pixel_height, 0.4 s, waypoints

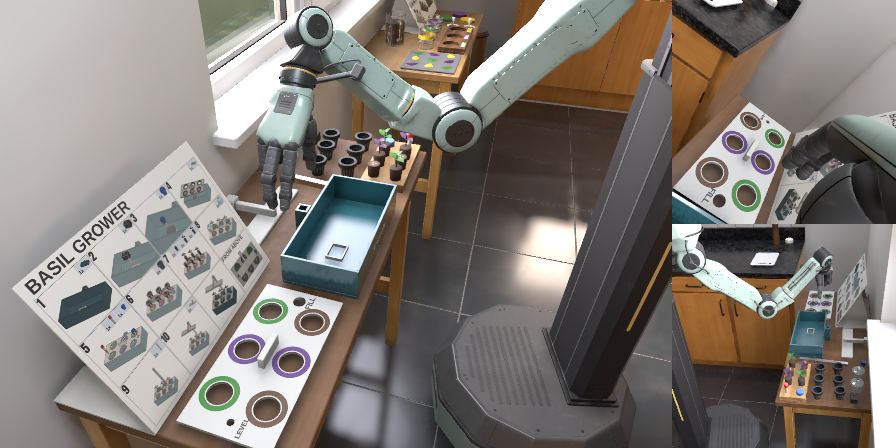R -76 502 798, 0 100 0, -36 0 -93, 115, tips 19 -13 147, 30 125 149, 8 126 150, -13 49 84. Base. Camera 730, 0 60 80, 100 1 0

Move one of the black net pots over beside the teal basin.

R296174232500501500493t500506501i500491501m500493500r500500496 B500500500
